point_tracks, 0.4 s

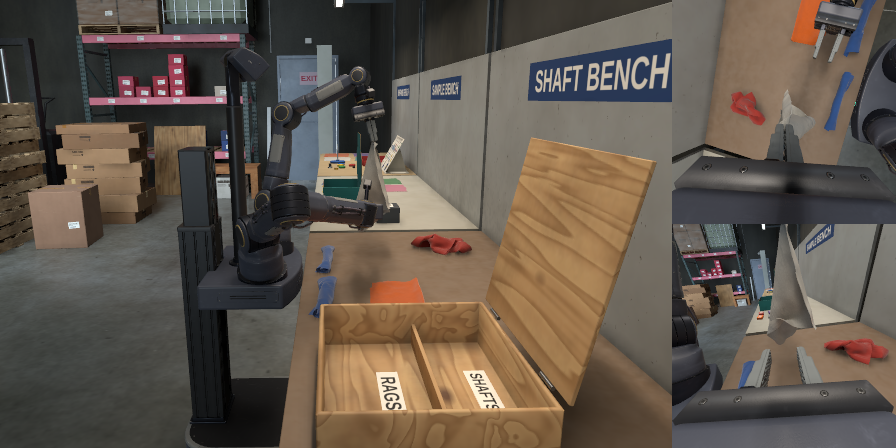R 101 -47 1753, 8 -8 99, 100 1 -8, 36. L 136 -309 1894, 22 97 2, -97 22 -10, 2. Base. Camera 1374, -1 -97 -23
0: (364.2, 210.9, 1.634)
1: (356.8, 208.9, 1.756)
2: (373.6, 209.0, 1.751)
10: (365.3, 104.5, 1.891)
11: (369.9, 137.8, 1.893)
12: (375.6, 136.5, 1.895)
base: (0.000, 0.000, 0.000)

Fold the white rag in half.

0: (364.0, 210.9, 1.636)
1: (356.6, 208.9, 1.758)
2: (373.4, 209.0, 1.753)
10: (365.6, 104.1, 1.885)
11: (369.3, 137.9, 1.896)
12: (375.2, 136.6, 1.892)
